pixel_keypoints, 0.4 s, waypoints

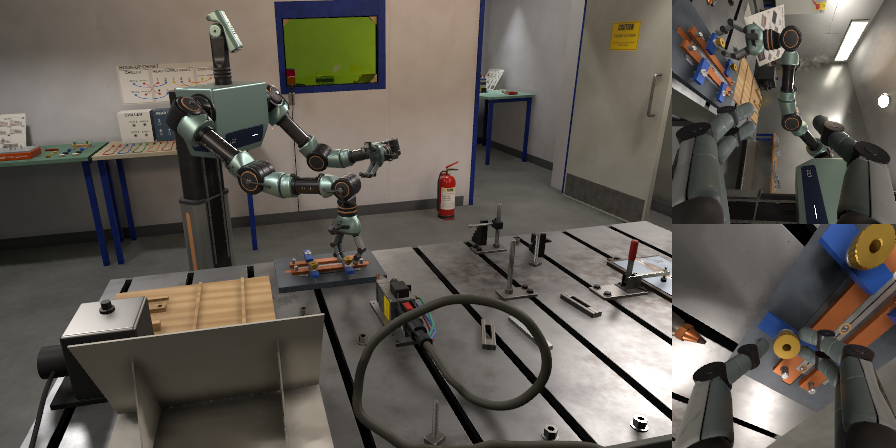R 40 108 1561, 3 94 34, -78 -19 60, 32, tips 0 -25 146, 12 24 147, -12 24 147. L 101 -224 1817, -52 35 -78, -12 -93 -34, 64, tips 0 41 146, 12 -40 147, -12 -40 147. Base. Camera 707, -4 -94 -34

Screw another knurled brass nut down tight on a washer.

R511497500516553502506548498t500507500i500493500m500493500 L541396500525393501527422499t500499500i500500500m500500500 B500500500
